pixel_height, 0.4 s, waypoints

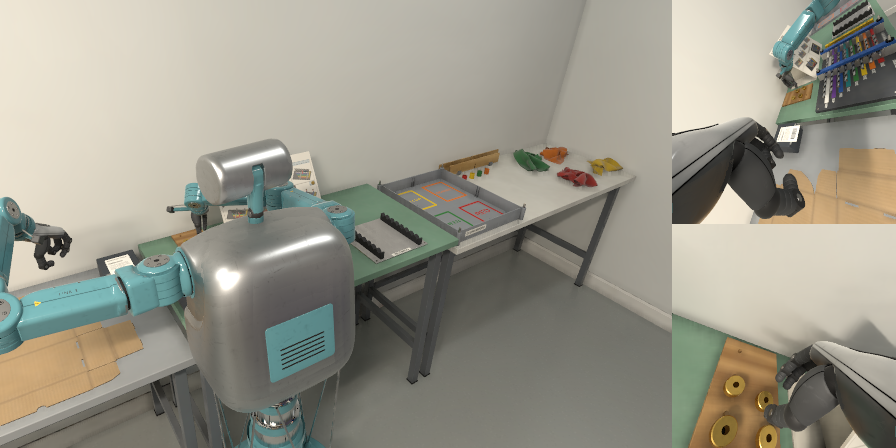R -447 913 1481, 0 100 0, -9 0 100, 34, tips 15 23 124, 24 71 125, 6 71 125. L -689 742 1015, -1 100 -1, -18 -1 -98, 16, tips 17 -25 106, 17 -69 108, 6 -43 74. Base. Camera 970, 3 50 86, 100 -5 0

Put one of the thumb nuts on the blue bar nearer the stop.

R201238020500500500501t500500500i500500500m500501500 L056261228500500500499t500500500i500500500m500500500 B500500500
